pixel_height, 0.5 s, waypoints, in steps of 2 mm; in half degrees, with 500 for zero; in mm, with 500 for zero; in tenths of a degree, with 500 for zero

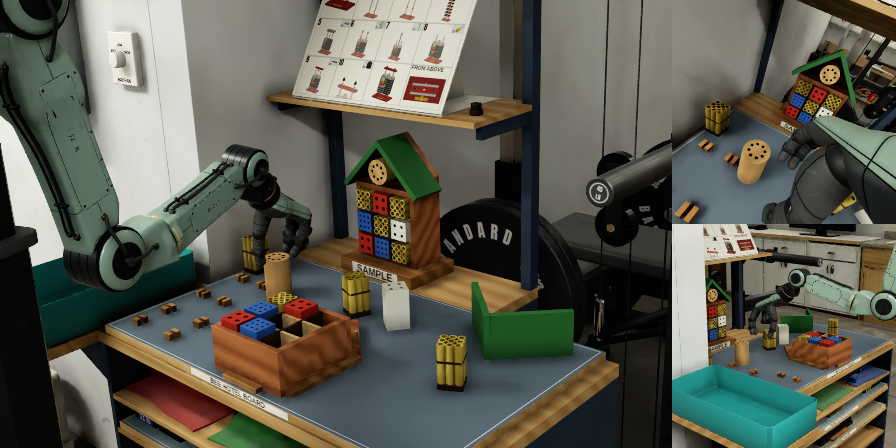R -157 631 1726, -18 97 16, 69 0 72, 61, tips 20 16 149, 31 96 150, 8 96 150, -13 49 79. Base. Camera 1473, -2 32 95, 100 6 0

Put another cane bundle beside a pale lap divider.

R257226418520501519500t500500500i500500500r500500500 B500500500
